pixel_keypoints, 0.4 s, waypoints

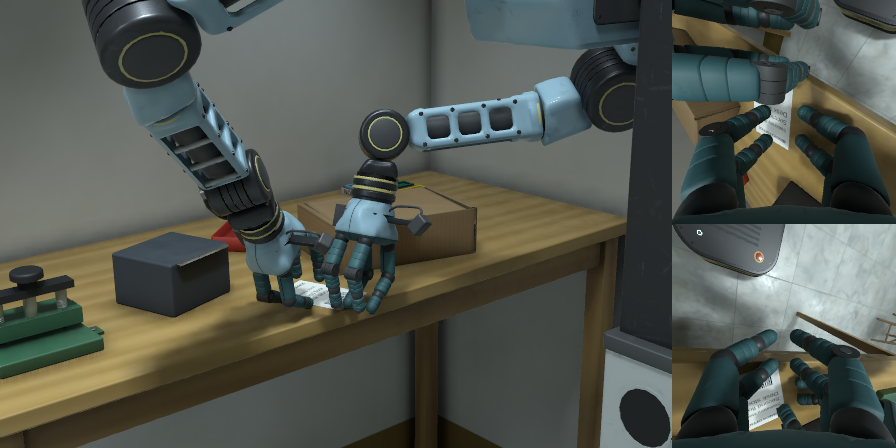R 25 101 1262, -17 98 0, -57 -10 -81, 12, tips 19 -15 131, 19 14 131, -19 14 131, -19 -14 131. L -48 83 1293, 32 60 73, -37 79 -49, 27, tips 19 22 131, 19 -21 131, -19 -21 131, -19 21 131. Base. Camera 1274, -2 -96 -28

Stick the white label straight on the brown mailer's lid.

R533480502525614503510612500t500499500i500500500m500500500r500500500 L431512500457613499471567501t500500500i500500500m500501500r500500500
